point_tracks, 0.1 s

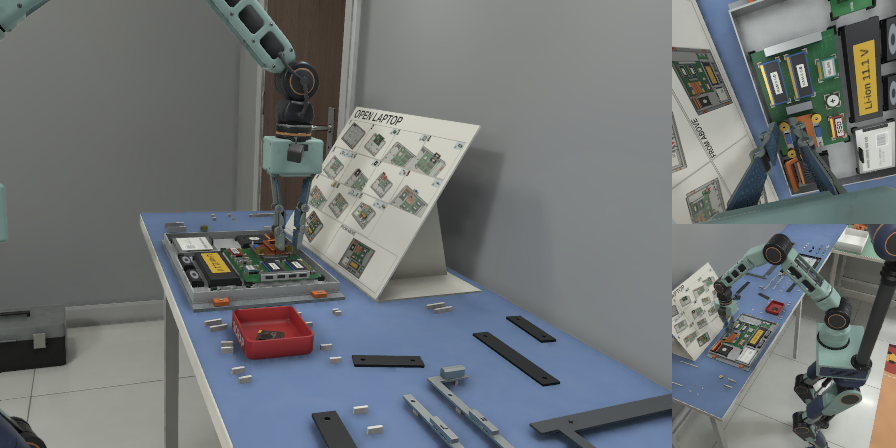R -86 25 1100, -6 97 24, -92 4 -38, 20. Base. Camera 329, 7 -97 -23
0: (290.9, 171.8, 1.071)
1: (298.4, 236.0, 1.107)
2: (277.7, 237.0, 1.092)
base: (0.000, 0.000, 0.000)

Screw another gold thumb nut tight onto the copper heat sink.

0: (290.9, 171.5, 1.071)
1: (300.2, 235.3, 1.111)
2: (275.8, 237.2, 1.088)
